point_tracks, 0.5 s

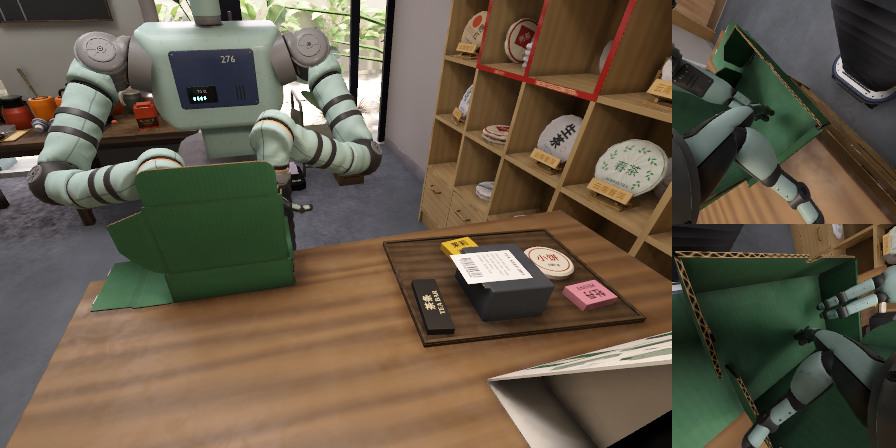R -260 99 660, -21 98 7, 85 15 50, 81, tips 15 -31 88, 18 110 89, 4 111 90. L -107 16 721, 51 72 47, 81 -59 1, 81, tips 13 31 89, 18 -111 90, 4 -111 90. Base. Camera 1336, 0 -83 -55
0: (212.2, 213.7, 0.652)
1: (172.4, 272.3, 0.635)
2: (227.1, 276.0, 0.685)
3: (0.015, -0.031, 0.088)
4: (0.018, 0.110, 0.089)
5: (0.004, 0.111, 0.090)
10: (248.8, 186.8, 0.665)
11: (303.9, 216.4, 0.722)
12: (265.4, 244.4, 0.721)
13: (0.013, 0.031, 0.089)
14: (0.018, -0.111, 0.090)
15: (0.004, -0.111, 0.090)
base: (0.000, 0.000, 0.000)

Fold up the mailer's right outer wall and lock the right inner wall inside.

0: (214.7, 219.5, 0.659)
1: (173.6, 276.8, 0.639)
2: (227.2, 281.3, 0.692)
3: (0.016, -0.025, 0.093)
4: (0.027, 0.110, 0.090)
10: (251.4, 204.7, 0.687)
11: (304.9, 231.6, 0.744)
12: (267.7, 259.0, 0.743)
14: (0.019, -0.111, 0.089)
15: (0.003, -0.111, 0.090)
